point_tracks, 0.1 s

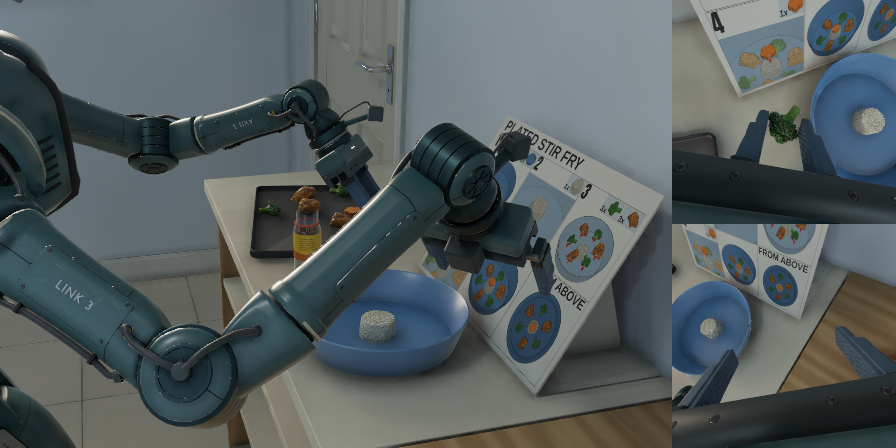R 175 51 937, 33 51 80, 85 21 -48, 110. L 67 -24 1363, 55 82 12, -33 35 -88, 35. Base. Camera 611, 1 -93 -37
0: (470.6, 213.2, 0.841)
1: (439.0, 255.6, 0.968)
2: (548.6, 283.0, 0.905)
10: (335.5, 146.8, 1.349)
11: (371.4, 214.1, 1.339)
12: (381.1, 202.9, 1.387)
base: (0.000, 0.000, 0.000)

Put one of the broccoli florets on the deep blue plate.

0: (470.6, 213.0, 0.841)
1: (439.0, 255.4, 0.968)
2: (548.6, 282.7, 0.906)
10: (326.5, 162.3, 1.302)
11: (364.1, 231.6, 1.293)
12: (373.5, 220.7, 1.337)
